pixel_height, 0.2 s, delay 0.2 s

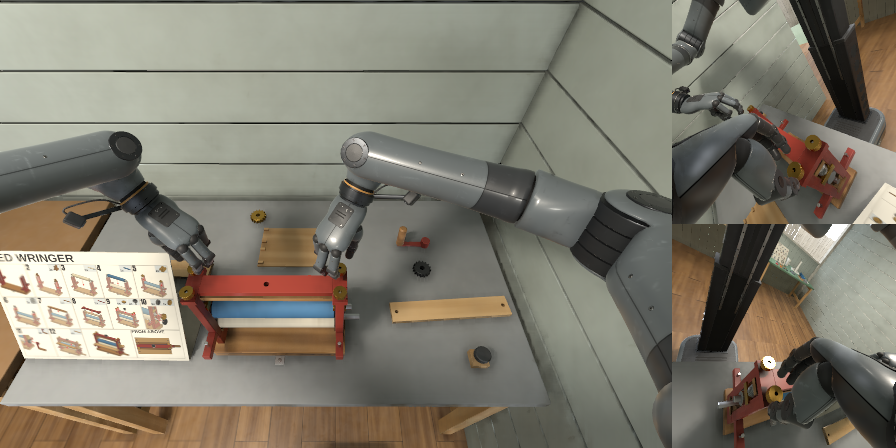R 10 543 350, 0 100 0, -64 0 -77, 36, tips 17 21 124, 26 73 125, 6 73 125, -13 40 67. L -292 539 350, -1 100 1, -91 -1 41, 35, tips 17 -21 124, 26 -73 125, 6 -73 124, -13 -40 67. Base. Head 0 50. Camera 851, 0 77 64, 100 0 0

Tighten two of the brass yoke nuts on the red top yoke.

R339262306500425499499t500501500i500500500m500500500r500500500 L188261312501410500501t500500499i500500500r500500500
